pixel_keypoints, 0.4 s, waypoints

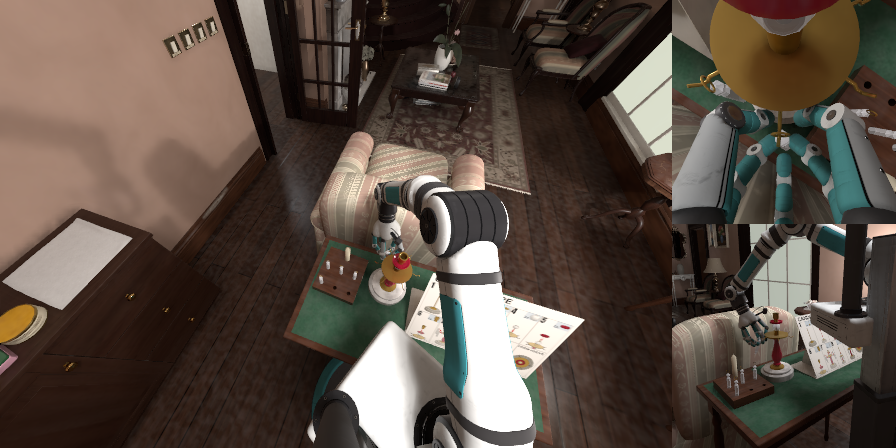R 196 110 873, 10 85 51, -73 -28 62, 33, tips 0 -30 147, 29 -10 147, 8 10 146, -18 25 146, -12 -4 147. Base. Camera 1705, 0 -56 -83

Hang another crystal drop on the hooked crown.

R549502500556545496542536504t500500500i500500500m504505500r500499500l494498500 B500500500
